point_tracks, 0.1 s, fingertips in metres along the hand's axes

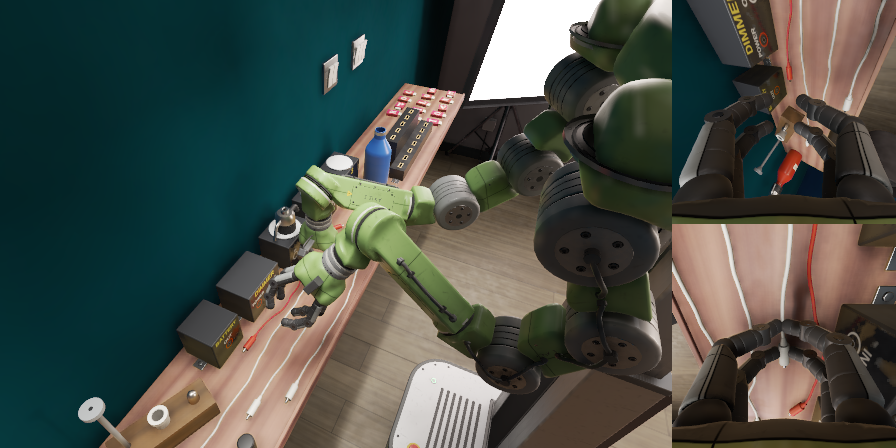R -42 107 991, -2 73 68, -92 -28 28, 0, tips 18 -8 143, 18 5 142, -18 11 144, -18 -12 144. L -98 158 736, -64 58 50, 66 75 -3, 25, tips 18 21 147, 18 -20 147, -18 -21 147, -18 21 147. Base. Camera 766, 2 -74 -68
0: (318.0, 231.2, 0.909)
1: (322.2, 266.1, 0.988)
2: (315.1, 263.7, 0.993)
3 thumb: (0.018, -0.008, 0.143)
4 index: (0.018, 0.005, 0.142)
5 middle: (-0.018, 0.011, 0.144)
6 ring: (-0.018, -0.012, 0.144)
10: (322.9, 273.7, 0.675)
11: (291.5, 315.3, 0.735)
12: (275.9, 297.4, 0.736)
13 thumb: (0.018, 0.021, 0.147)
14 index: (0.018, -0.020, 0.147)
15 middle: (-0.018, -0.021, 0.147)
16 ring: (-0.018, 0.021, 0.147)
base: (0.000, 0.000, 0.000)

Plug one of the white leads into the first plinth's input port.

0: (321.1, 222.3, 0.897)
1: (325.4, 257.9, 0.977)
2: (317.8, 256.3, 0.980)
3 thumb: (0.018, 0.011, 0.132)
4 index: (0.018, -0.022, 0.125)
5 middle: (-0.018, -0.022, 0.124)
6 ring: (-0.018, 0.022, 0.125)
10: (322.8, 273.5, 0.675)
11: (291.4, 315.1, 0.735)
12: (275.9, 297.3, 0.736)
13 thumb: (0.018, 0.021, 0.146)
